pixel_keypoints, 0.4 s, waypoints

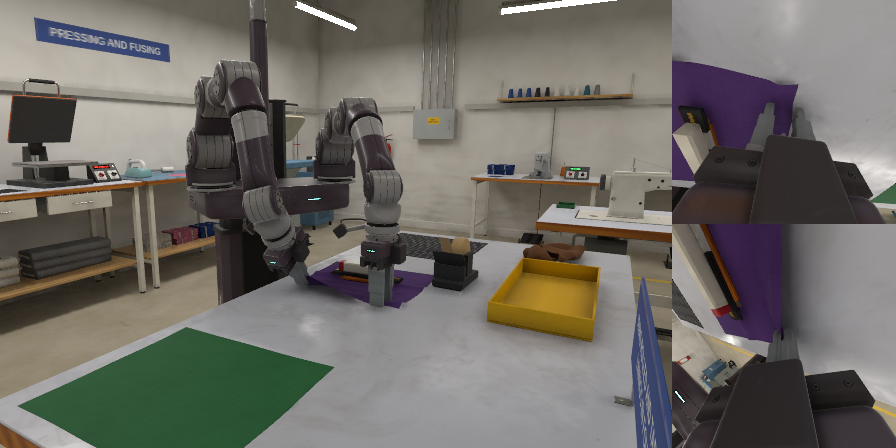R -76 121 1044, 29 71 64, -42 70 -58, 2. L 91 148 945, 0 98 20, -51 17 -84, 28. Base. Camera 1195, 0 -98 -19

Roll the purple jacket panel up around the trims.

R446524500467575498464582502 L547523508541612514549603504 B500500500
